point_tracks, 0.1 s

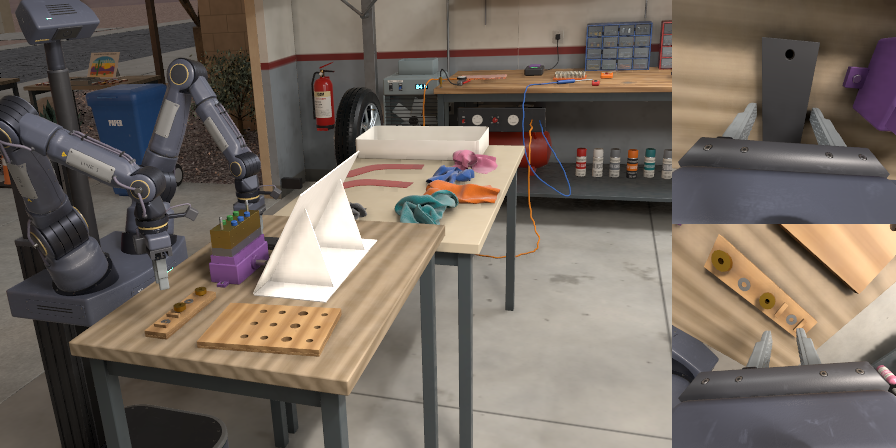R -389 127 1579, 7 94 33, 42 27 -87, 33. L -243 46 2071, 7 94 33, -35 33 -88, 74. Base. Camera 723, -6 -94 -33
0: (152.8, 229.2, 1.540)
1: (158.4, 275.7, 1.602)
2: (163.4, 283.7, 1.556)
10: (247.9, 199.7, 2.032)
11: (244.8, 244.4, 2.030)
12: (259.3, 233.2, 2.112)
base: (0.000, 0.000, 0.000)

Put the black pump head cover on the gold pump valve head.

0: (152.8, 229.2, 1.540)
1: (158.4, 275.7, 1.603)
2: (163.4, 283.7, 1.557)
10: (247.7, 200.0, 2.032)
11: (247.9, 242.3, 2.048)
12: (256.2, 235.9, 2.095)
